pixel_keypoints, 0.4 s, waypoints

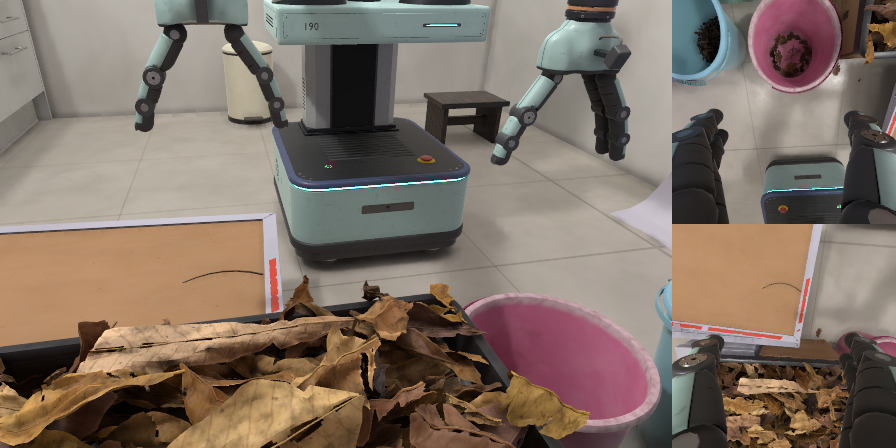R -169 -152 676, -1 89 46, 98 -9 20, 152, tips 0 -92 177, 15 90 178, -15 90 178. L 330 -112 725, -1 89 46, -98 9 -20, 152, tips 0 92 177, 15 -91 178, -15 -91 178. Camera 716, 1 -89 -46

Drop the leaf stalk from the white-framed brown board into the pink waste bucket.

R359216536312351549424349518t500512500i500488500m500488500 L746260512
